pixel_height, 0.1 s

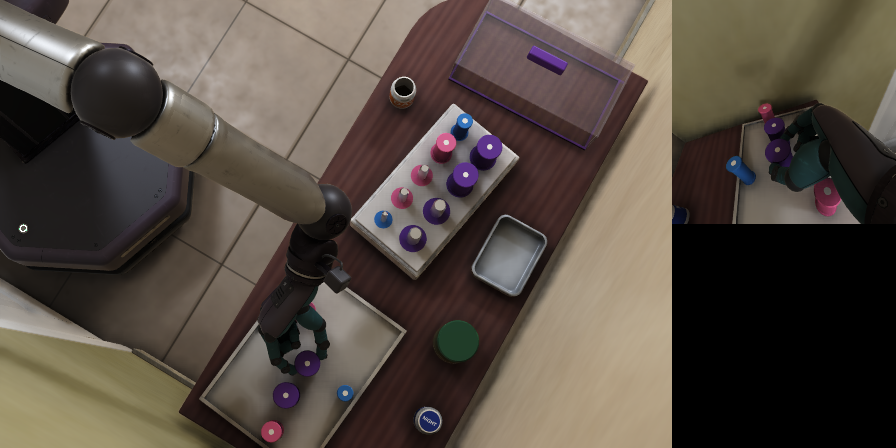R -40 1388 43, 33 68 -65, -89 0 -45, 19, tips 15 23 124, 16 69 125, 7 44 72, -10 40 64, -21 39 57. Base. Camera 1463, 0 98 17, 100 0 0

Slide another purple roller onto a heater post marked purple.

R309352116500498500485t501516496i502484496m500500497r500500497l501500497
